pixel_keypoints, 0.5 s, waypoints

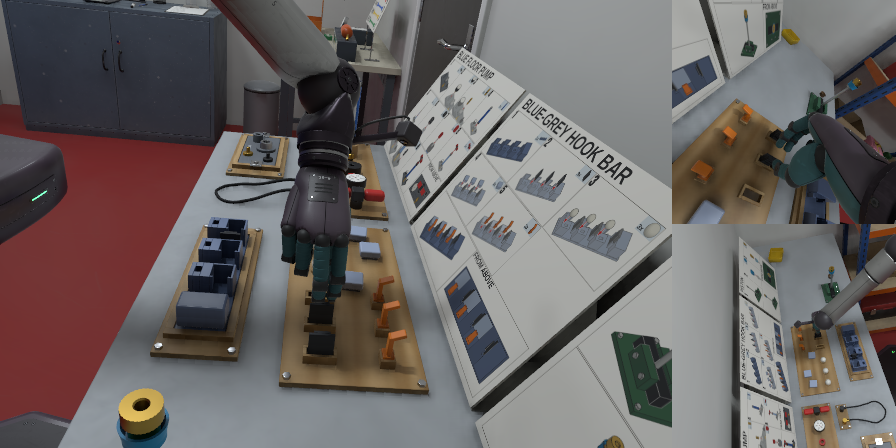R -13 72 622, -10 88 46, 2 47 -88, 18, tips 16 31 123, 23 64 125, 6 66 124, -10 40 65, -21 39 58. Camera 424, 10 -88 -47

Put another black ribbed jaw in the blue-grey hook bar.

R496482518486595520486626515t499496501i501502501m500500500r500500501l500500501
